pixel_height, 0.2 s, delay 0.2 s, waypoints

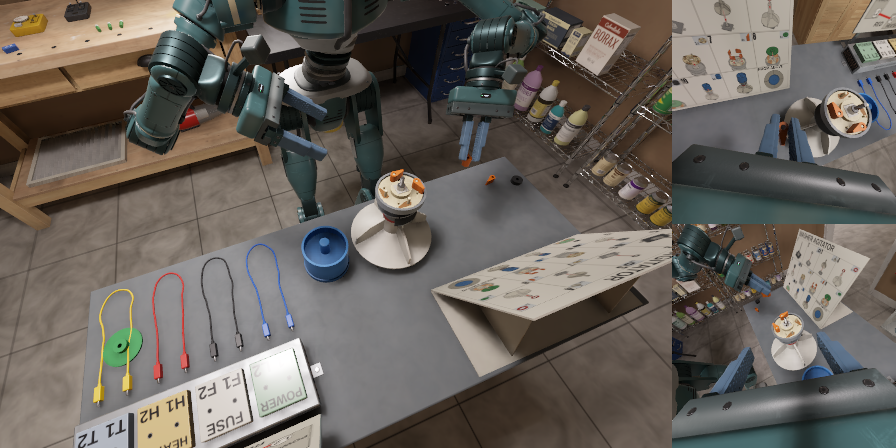R -40 324 396, 83 56 2, 2 0 -100, 88. L 255 433 447, -11 75 -66, -99 -3 13, 14. Base. Camera 676, -3 83 55, 100 3 0

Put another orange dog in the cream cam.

R317130352 L458127323501480501497 B499500500
